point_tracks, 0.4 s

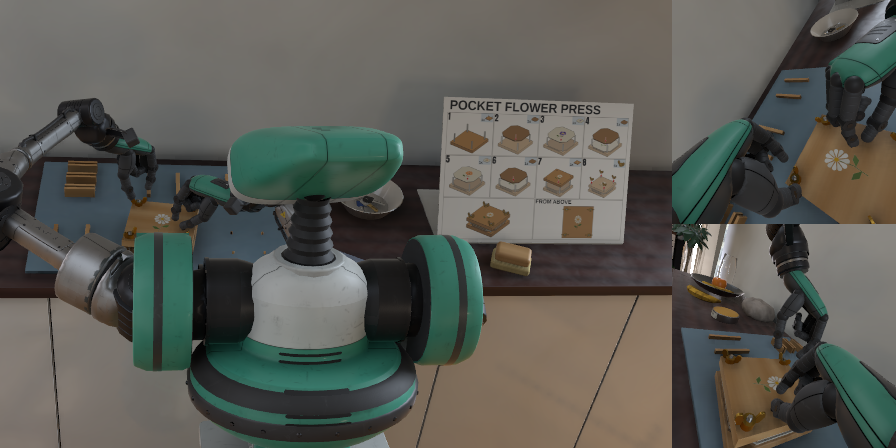R -297 -8 1813, -60 63 49, -66 -74 15, 0, tips 15 36 124, 16 58 125, 6 44 75, -10 40 66, -22 39 59. L -383 -69 1840, -2 85 52, -57 42 -71, 17, tips 16 -25 125, 15 -70 125, 6 -44 72, -10 -40 64, -21 -39 58. Base. Camera 1184, 12 -79 -60
0: (214.0, 177.7, 1.754)
1: (183.5, 222.5, 1.812)
2: (177.0, 214.8, 1.815)
3: (0.015, 0.036, 0.124)
4: (0.016, 0.058, 0.125)
5: (0.006, 0.044, 0.075)
6: (-0.010, 0.040, 0.066)
7: (-0.022, 0.039, 0.059)
10: (132.5, 131.8, 1.777)
11: (131.5, 191.3, 1.826)
12: (145.2, 183.8, 1.853)
13: (0.016, -0.025, 0.125)
14: (0.015, -0.070, 0.125)
15: (0.006, -0.044, 0.072)
16: (-0.010, -0.040, 0.064)
17: (-0.021, -0.039, 0.058)
base: (0.000, 0.000, 0.000)

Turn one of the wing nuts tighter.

0: (213.0, 181.9, 1.762)
1: (186.0, 230.0, 1.818)
2: (173.9, 216.0, 1.824)
3: (0.011, 0.019, 0.126)
5: (0.006, 0.044, 0.074)
7: (-0.021, 0.039, 0.059)
10: (132.8, 130.9, 1.774)
11: (131.7, 190.2, 1.825)
12: (144.0, 182.2, 1.852)
13: (0.016, -0.024, 0.125)
14: (0.015, -0.069, 0.126)
15: (0.006, -0.044, 0.074)
16: (-0.010, -0.040, 0.066)
17: (-0.021, -0.039, 0.059)
